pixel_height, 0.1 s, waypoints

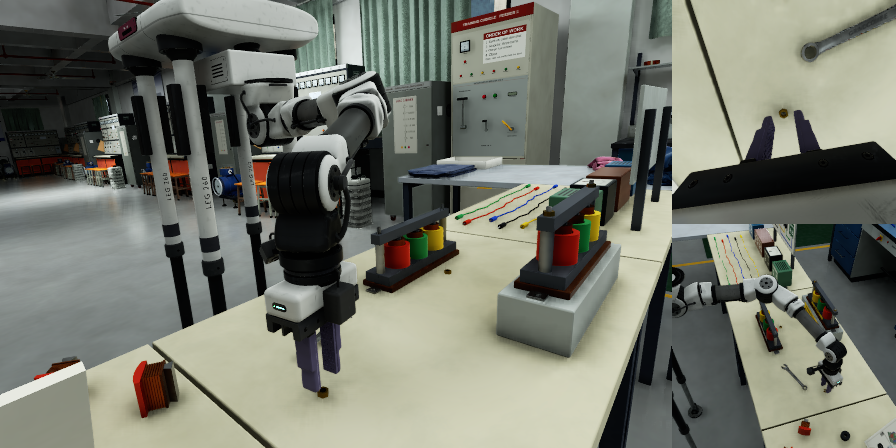R -37 279 400, 0 100 0, 58 0 81, 29. Base. Camera 312, -2 25 97, 100 7 0

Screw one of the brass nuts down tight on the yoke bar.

R321381017501501499500 B500500500
